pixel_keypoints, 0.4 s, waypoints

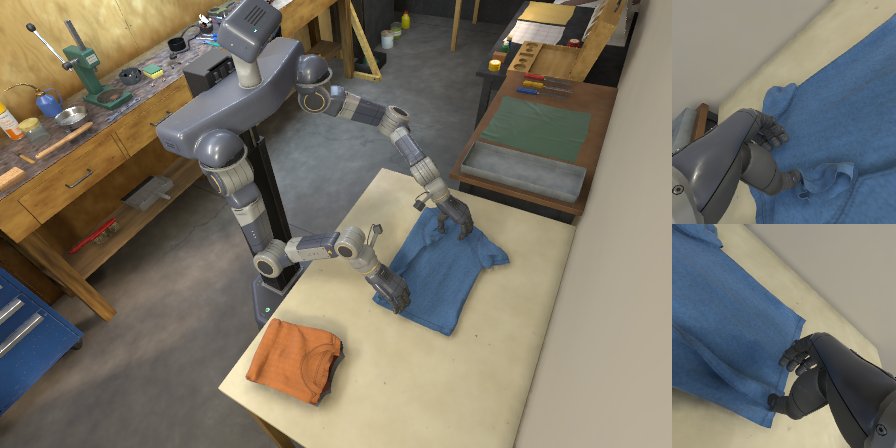R 162 212 1166, 10 66 75, 85 33 -41, 42, tips 15 18 125, 21 75 125, 4 76 125, -13 76 121, -28 78 109. L 371 28 1302, 9 65 75, -86 -34 40, 42, tips 15 -18 125, 21 -76 125, 4 -75 125, -13 -76 122, -27 -78 109. Base. Camera 1859, -10 -66 -75

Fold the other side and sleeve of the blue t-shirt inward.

R570582485557609487580624484t500500500i500500500m500501500r500500500l500500500 L634481484618514485637524484t500500500i500499500m500500500r500500500l500500500 B500500500
